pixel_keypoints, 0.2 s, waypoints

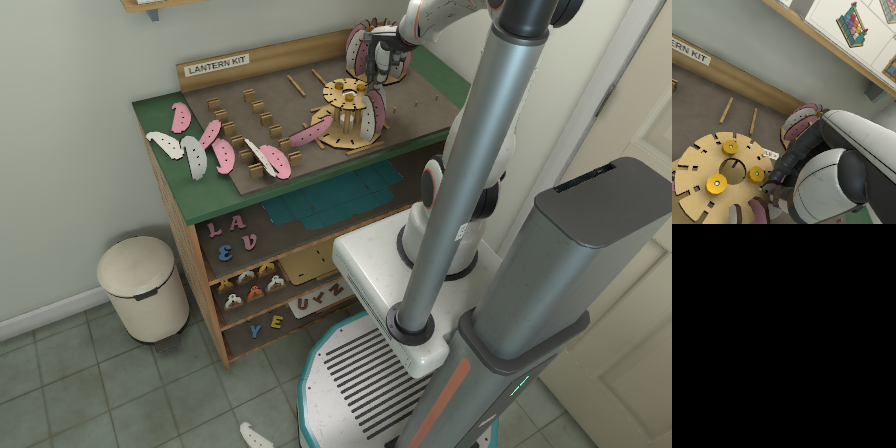R 107 -380 1239, -12 59 80, -20 -80 56, 0, tips 21 56 176, 33 77 178, 9 77 178, -15 61 80, -31 60 72. Base. Camera 1699, 7 -65 -75

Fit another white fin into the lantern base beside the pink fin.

R547230505539293505537286505t504535485i497482492m498484491r500500500l501499500 B500500500
